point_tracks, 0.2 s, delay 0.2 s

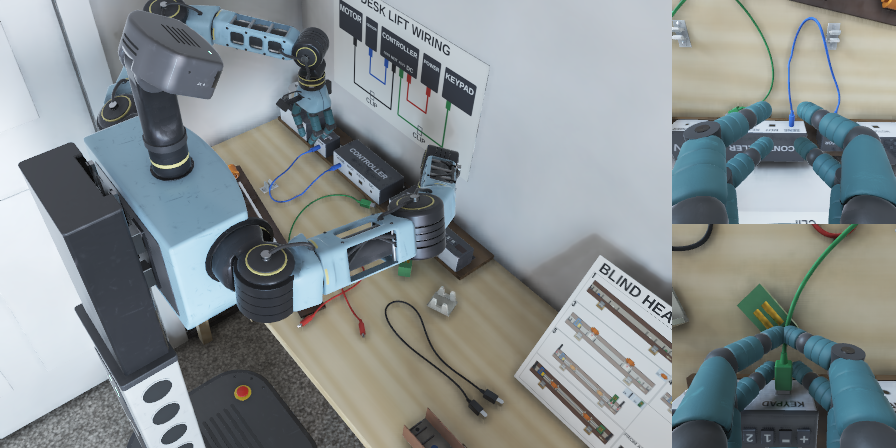R 176 47 1475, -17 78 60, -61 -56 56, 0, tips 19 -5 129, 19 5 130, -19 12 131, -19 -13 131. L -52 -213 1516, 0 69 72, -61 -57 55, 20, tips 18 18 131, 19 -18 131, -19 -18 131, -19 17 131. Base. Camera 1142, 0 -69 -72
0: (426.1, 201.5, 1.404)
1: (415.5, 246.5, 1.470)
2: (409.6, 241.4, 1.481)
3: (0.019, -0.005, 0.129)
4: (0.019, 0.005, 0.130)
5: (-0.019, 0.012, 0.131)
6: (-0.019, -0.013, 0.131)
10: (311.1, 88.0, 1.429)
11: (307.5, 127.1, 1.527)
12: (317.7, 135.8, 1.505)
13: (0.018, 0.018, 0.131)
14: (0.019, -0.018, 0.131)
15: (-0.019, -0.018, 0.131)
16: (-0.019, 0.017, 0.131)
base: (0.000, 0.000, 0.000)

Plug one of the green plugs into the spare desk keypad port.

0: (429.6, 199.4, 1.407)
1: (419.1, 244.3, 1.474)
2: (413.2, 239.2, 1.485)
3: (0.019, 0.016, 0.116)
4: (0.019, -0.027, 0.106)
5: (-0.019, -0.023, 0.108)
6: (-0.019, 0.023, 0.108)
10: (311.5, 88.1, 1.430)
11: (307.8, 127.2, 1.528)
12: (318.0, 135.8, 1.506)
14: (0.019, -0.019, 0.131)
16: (-0.019, 0.018, 0.131)
